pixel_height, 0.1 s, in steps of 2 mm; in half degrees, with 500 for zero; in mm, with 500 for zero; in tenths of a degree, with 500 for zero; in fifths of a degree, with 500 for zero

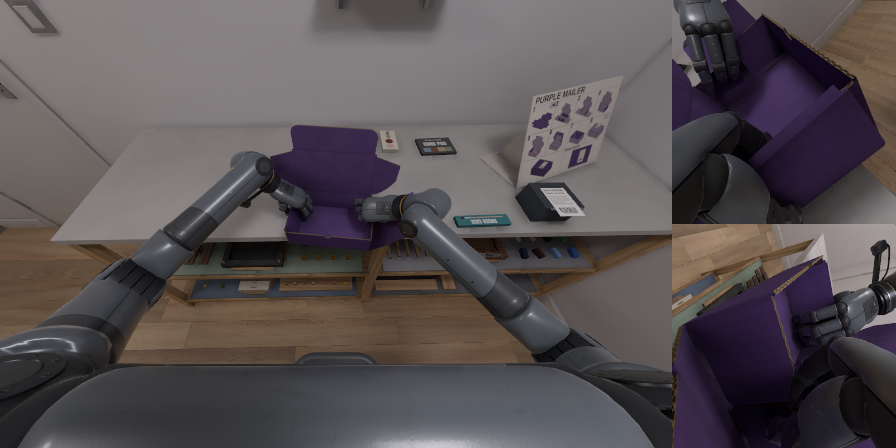R 106 554 427, -1 80 60, -100 -3 2, 0, tips 20 41 123, 24 55 120, 6 54 116, -15 75 121. L -130 584 444, -3 100 9, -99 -4 10, 20, tips 16 -34 122, 26 -70 124, 6 -70 124, -14 -68 121. Base. Head 0 55. Camera 1406, 0 82 57, 100 0 0

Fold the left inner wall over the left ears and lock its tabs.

R369214423499500500500t506527486i499486493m500491495r500501500 L295215410500500500486t502485495i499507498m500504499r500502500 B500500500
